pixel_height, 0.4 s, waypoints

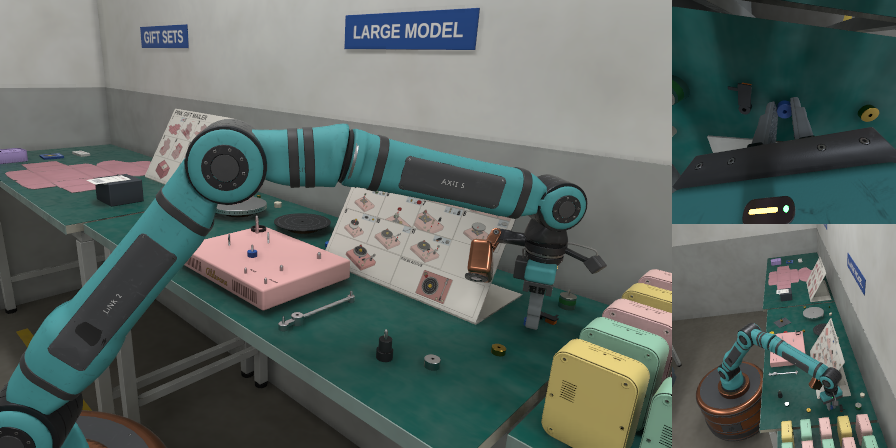R 380 438 835, 0 100 0, -44 0 -90, 20. Base. Camera 460, 1 30 95, 100 -3 0

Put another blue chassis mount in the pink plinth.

R533259136500502500482 B500500500
